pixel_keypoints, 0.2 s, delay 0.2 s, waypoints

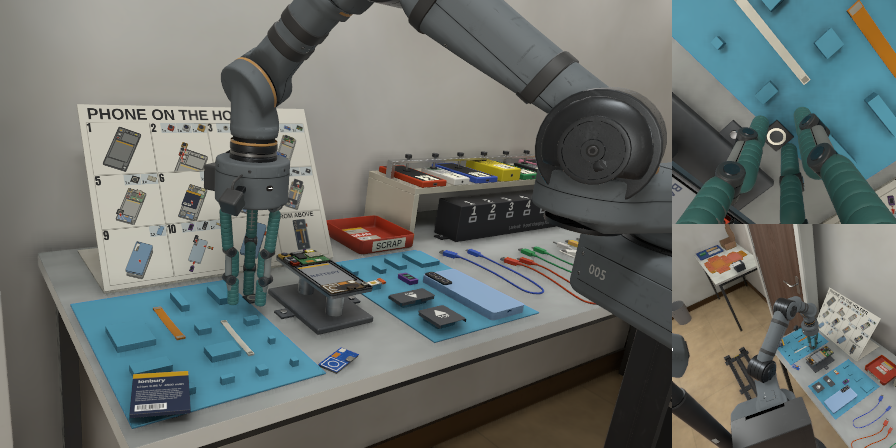R -128 99 842, -8 95 29, -82 10 -56, 29. Base. Camera 390, 10 -95 -30

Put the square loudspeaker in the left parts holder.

R409488504417601504390608507 B500500500
